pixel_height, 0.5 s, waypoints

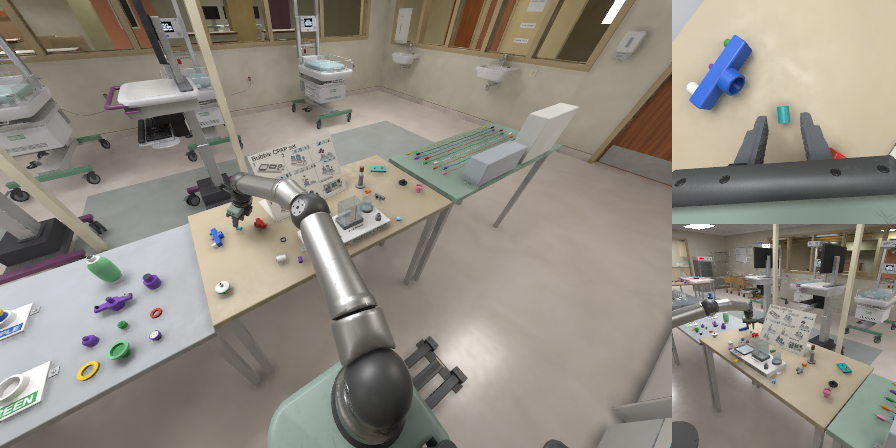R -414 652 693, -37 92 10, 25 0 97, 34. Base. Camera 705, 0 69 72, 100 0 0

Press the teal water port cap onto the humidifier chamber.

R239224031500499500500 B500500500
